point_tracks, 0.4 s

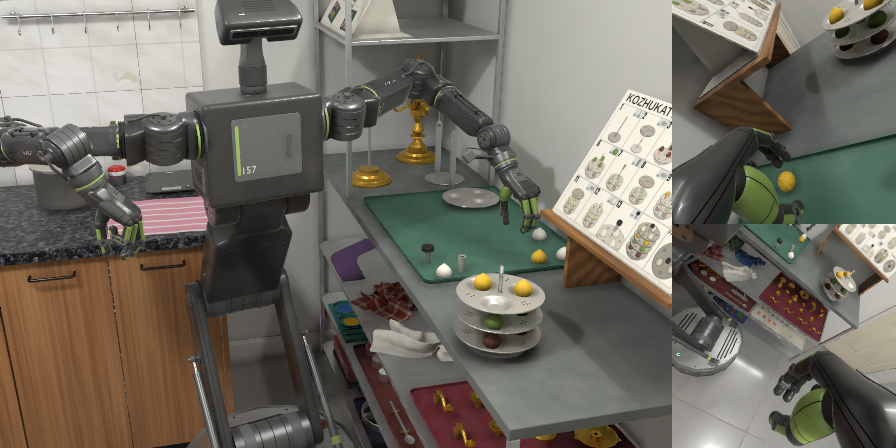R -422 50 1436, -21 92 33, 96 14 23, 18, tips 15 31 124, 23 63 126, 6 63 125, -10 40 66, -21 39 60. L 446 -1 1856, 2 94 35, -57 -28 78, 48, tips 15 -15 124, 24 -78 125, 7 -78 125, -10 -40 66, -21 -39 60. Base. Camera 800, -1 -93 -37
0: (122.3, 190.9, 1.396)
1: (104.7, 248.0, 1.432)
2: (124.9, 250.6, 1.441)
3: (0.015, 0.031, 0.124)
4: (0.023, 0.063, 0.126)
5: (0.006, 0.063, 0.125)
6: (-0.010, 0.040, 0.066)
7: (-0.021, 0.039, 0.060)
10: (518.2, 176.2, 1.814)
11: (504.9, 218.9, 1.883)
12: (525.7, 226.5, 1.830)
13: (0.015, -0.015, 0.124)
14: (0.024, -0.078, 0.125)
15: (0.007, -0.078, 0.125)
16: (-0.010, -0.040, 0.066)
17: (-0.021, -0.039, 0.060)
base: (0.000, 0.000, 0.000)

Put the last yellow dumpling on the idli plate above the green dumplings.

0: (122.8, 191.0, 1.396)
1: (105.2, 248.1, 1.432)
2: (125.3, 250.7, 1.440)
3: (0.015, 0.032, 0.124)
6: (-0.010, 0.041, 0.066)
10: (541.3, 185.4, 1.823)
11: (527.1, 227.7, 1.891)
12: (549.6, 235.1, 1.840)
14: (0.024, -0.079, 0.125)
